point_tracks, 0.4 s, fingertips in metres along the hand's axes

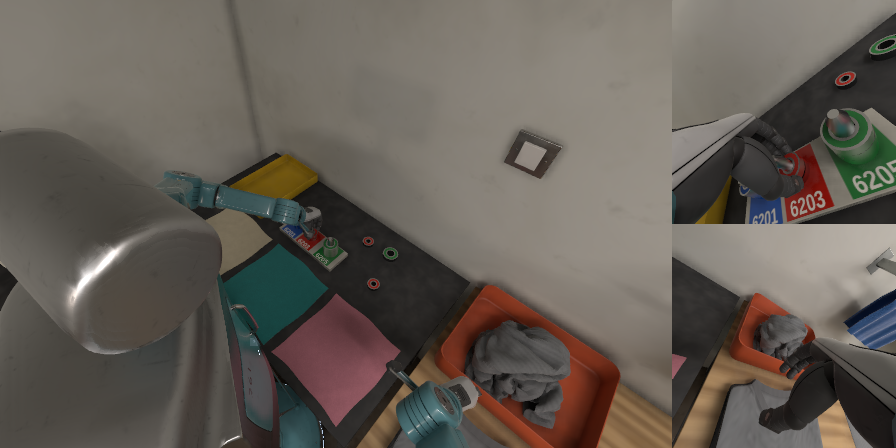R 224 367 644, -1 65 76, 93 -27 24, 60, tips 15 9 124, 21 84 125, 4 84 125. L -82 27 1096, -1 64 76, -50 66 -56, 33, tips 15 -22 124, 21 -70 126, 4 -70 126. Base. Camera 903, 1 -65 -76
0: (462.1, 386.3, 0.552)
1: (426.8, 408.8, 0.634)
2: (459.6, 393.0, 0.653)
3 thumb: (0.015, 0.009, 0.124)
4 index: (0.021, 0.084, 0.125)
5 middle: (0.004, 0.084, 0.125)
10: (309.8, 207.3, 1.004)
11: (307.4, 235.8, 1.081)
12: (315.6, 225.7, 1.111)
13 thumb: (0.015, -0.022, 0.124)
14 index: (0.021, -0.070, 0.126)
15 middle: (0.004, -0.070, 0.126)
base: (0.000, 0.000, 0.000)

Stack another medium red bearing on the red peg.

10: (310.0, 208.6, 1.008)
11: (308.8, 235.4, 1.089)
12: (314.6, 228.1, 1.111)
13 thumb: (0.016, -0.031, 0.122)
14 index: (0.021, -0.064, 0.124)
15 middle: (0.004, -0.067, 0.124)
